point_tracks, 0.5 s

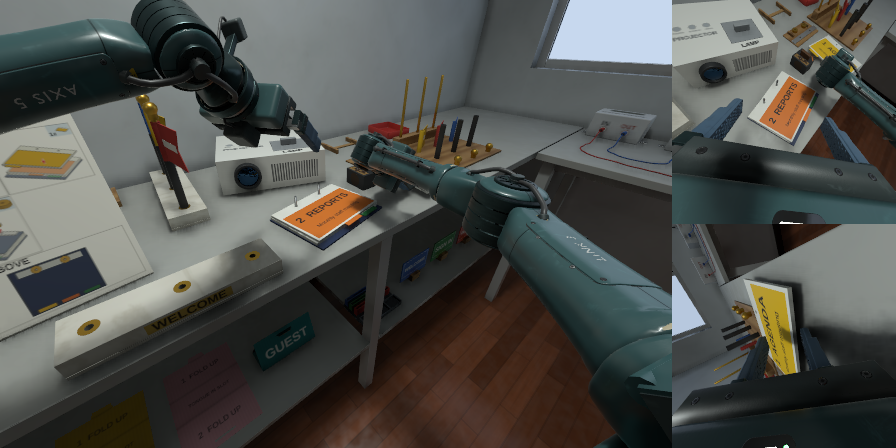R 202 -124 749, 64 13 75, -42 89 20, 45. L -90 -138 458, 27 14 95, 94 18 -29, 110. Base. Head -20 34. Camera 352, 0 -83 -56
0: (388.0, 163.6, 0.658)
1: (416.0, 165.5, 0.742)
2: (404.7, 187.8, 0.755)
10: (236.2, 97.8, 0.344)
11: (316.8, 142.8, 0.440)
12: (246.8, 135.6, 0.477)
base: (0.000, 0.000, 0.000)
head: (-0.353, 0.593)

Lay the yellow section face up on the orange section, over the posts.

0: (393.2, 163.9, 0.673)
1: (420.1, 165.8, 0.758)
2: (408.9, 187.6, 0.770)
10: (236.1, 97.7, 0.344)
11: (316.7, 142.7, 0.439)
12: (246.7, 135.5, 0.477)
